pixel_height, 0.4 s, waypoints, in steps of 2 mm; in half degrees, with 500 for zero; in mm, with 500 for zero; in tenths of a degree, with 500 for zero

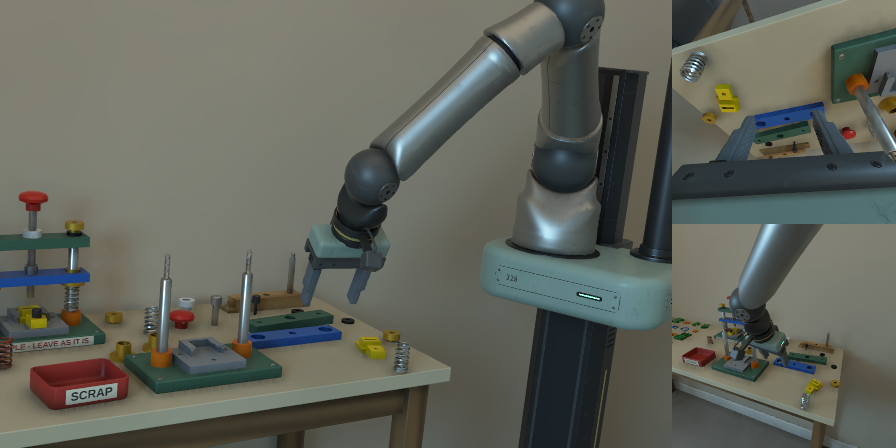R 27 385 1414, -18 89 42, -92 0 -39, 66. Base. Camera 1304, 2 19 98, 100 -9 0

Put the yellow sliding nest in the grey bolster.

R377328423496518499500 B500500500
